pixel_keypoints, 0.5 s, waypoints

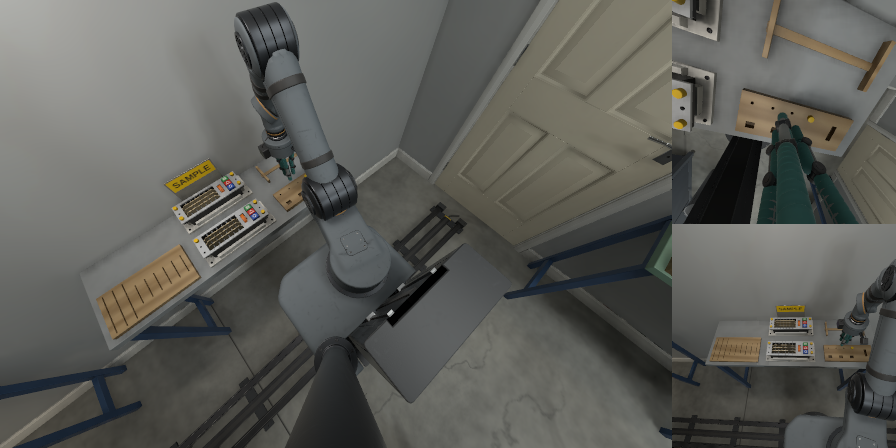R -184 -198 881, 0 43 90, -19 -89 42, 21. Base. Camera 799, 0 -42 -91

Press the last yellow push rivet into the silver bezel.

R464390571468426563467414562 B500500500
